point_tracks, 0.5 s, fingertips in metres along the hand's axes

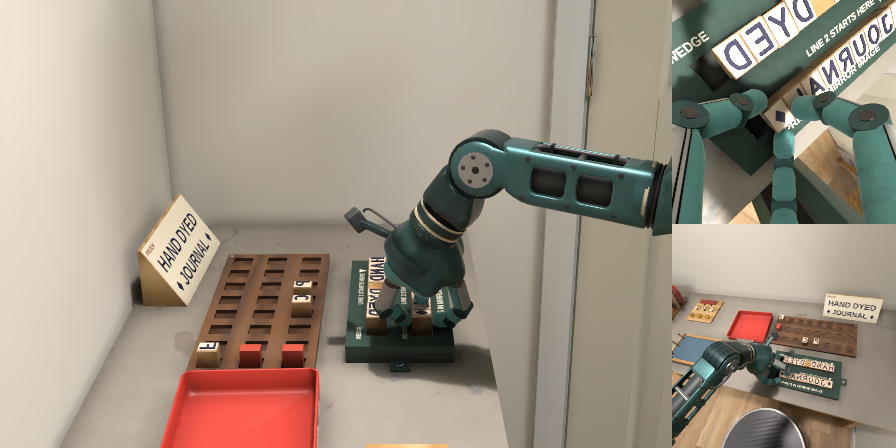R 106 103 1218, 4 60 80, 88 -40 25, 26, tips 0 -24 153, 14 8 150, -21 12 153. Camera 601, -3 -93 -37
0: (423.8, 250.4, 1.122)
1: (404.8, 314.8, 1.212)
2: (437.3, 298.8, 1.223)
3 thumb: (0.000, -0.024, 0.153)
4 index: (0.014, 0.008, 0.150)
5 middle: (-0.021, 0.012, 0.153)

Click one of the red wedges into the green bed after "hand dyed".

0: (402.8, 231.9, 1.102)
1: (382.2, 300.1, 1.192)
2: (421.1, 281.2, 1.205)
3 thumb: (0.000, -0.026, 0.153)
4 index: (0.022, 0.013, 0.152)
5 middle: (-0.023, 0.013, 0.153)
